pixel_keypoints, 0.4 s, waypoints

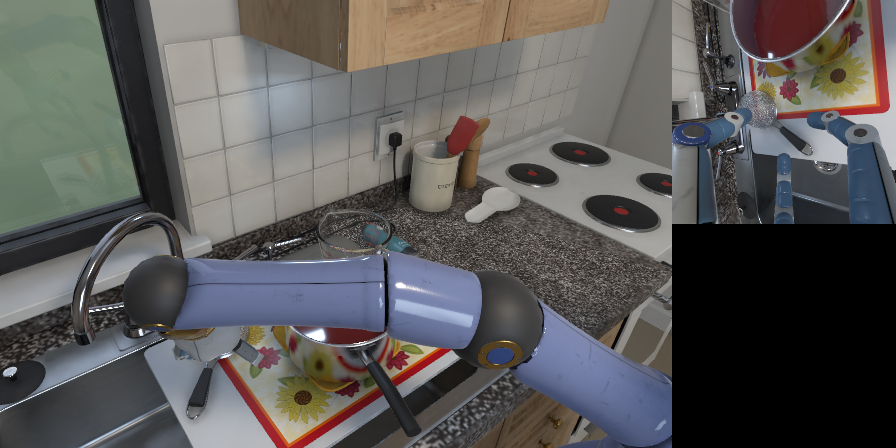R -156 168 708, 6 40 92, -7 92 -39, 68, tips 0 -49 147, 33 19 147, -33 19 147. Camera 856, 1 -84 -54

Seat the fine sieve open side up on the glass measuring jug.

R336728534367675522363739560t500519500i492495500m508495500
